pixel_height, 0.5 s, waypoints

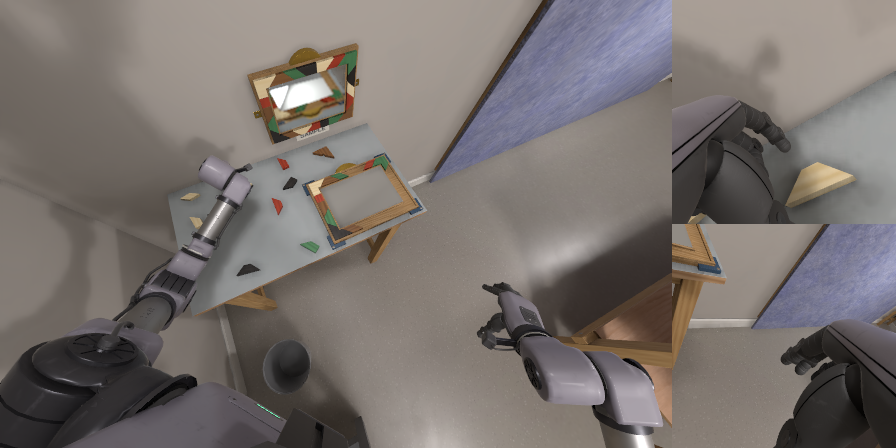R 376 618 27, 0 100 0, 42 0 91, 96, tips 15 -12 123, 26 105 124, 5 106 125, -16 106 122, -40 102 103. L -365 712 462, 1 100 0, 55 -1 -83, 50, tips 15 -2 124, 24 -90 125, 5 -44 75, -11 -40 66, -27 -38 60. Base. Head 25 67. Camera 757, 0 92 39, 100 0 0

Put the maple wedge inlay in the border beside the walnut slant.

R485309140 L234181040500495501476t500484484i499515484m500501499r500501500l500500499 B500500500 E500500
